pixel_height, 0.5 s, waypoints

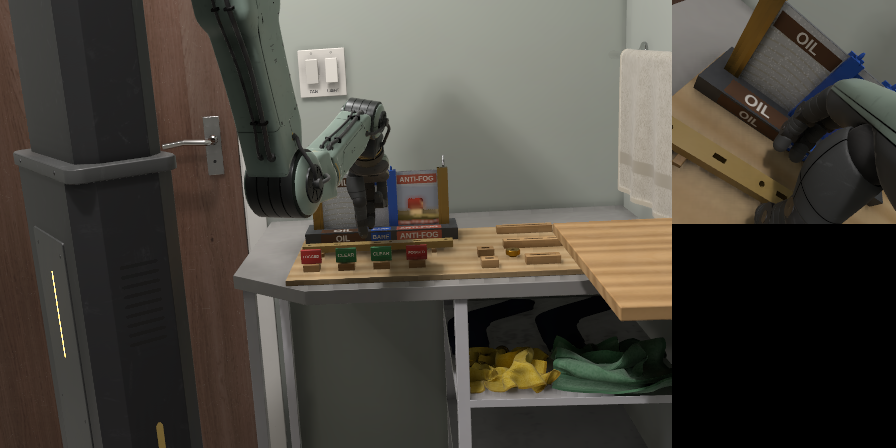R 33 371 1584, 0 100 0, 10 0 100, 56, tips 19 18 149, 31 93 150, 8 93 150, -13 48 80. Base. Camera 444, -2 23 97, 100 7 0

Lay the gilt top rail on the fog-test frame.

R364233053501500500490t500506500i500495500m500496500r500500500 B500500500
